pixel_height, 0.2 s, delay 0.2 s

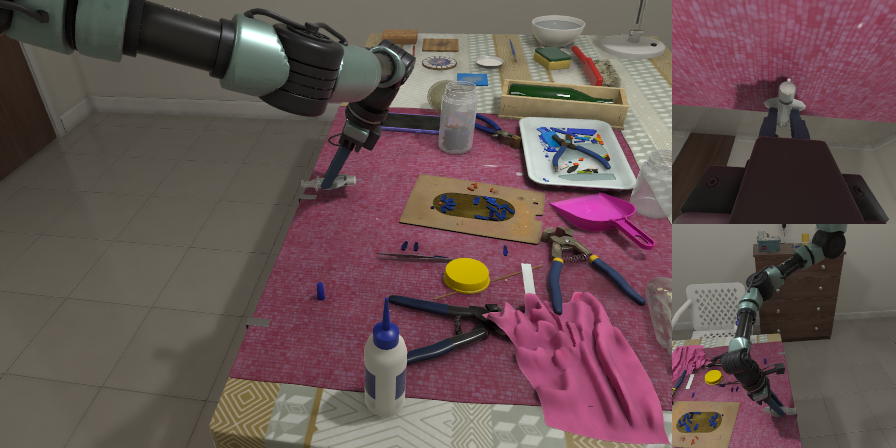R -36 511 825, -45 89 7, -17 -1 -99, 17. Camera 550, -3 60 80, 100 4 0

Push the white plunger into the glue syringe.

R328187020503500519483
